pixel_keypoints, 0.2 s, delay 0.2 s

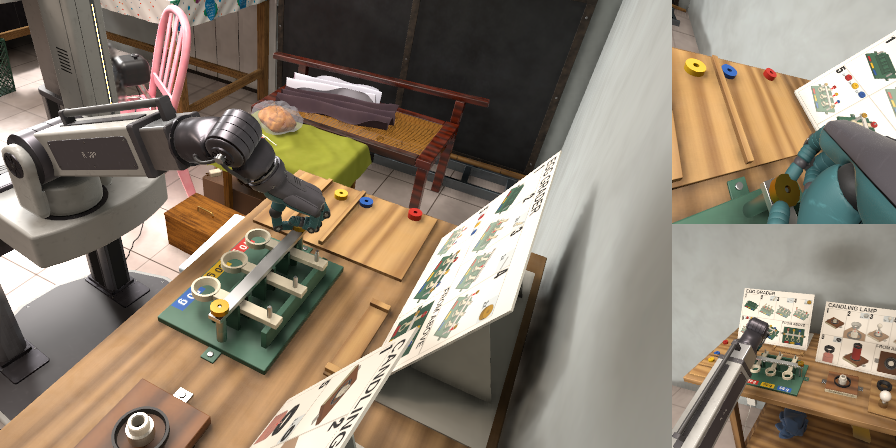R -67 13 933, -9 79 61, 98 -5 21, 5, tips 17 29 104, 18 65 105, 6 35 83, -8 30 75, -17 31 66. Base. Camera 658, 9 -79 -61

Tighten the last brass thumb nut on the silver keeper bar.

R464425501456506506467511495t502518492i504482489m501498493r500498494l502499493 B500500500
